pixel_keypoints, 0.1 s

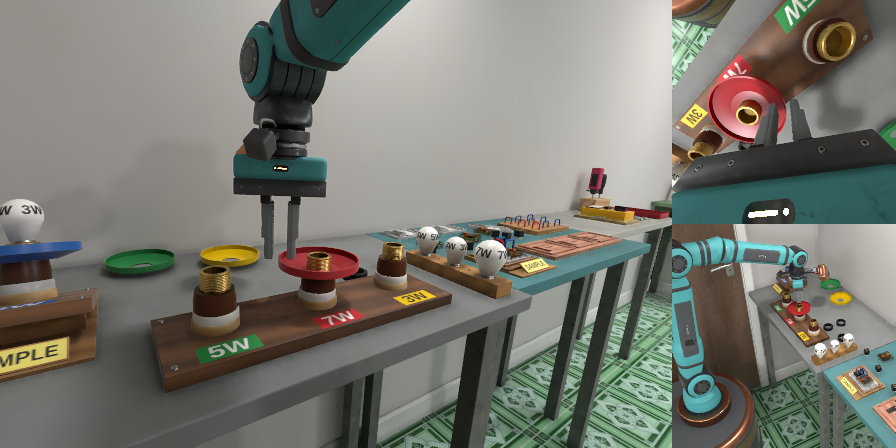R -74 33 445, -5 98 20, -99 -2 -13, 18. Camera 978, 5 -98 -21

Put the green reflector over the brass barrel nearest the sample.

R437357494450499491421496499
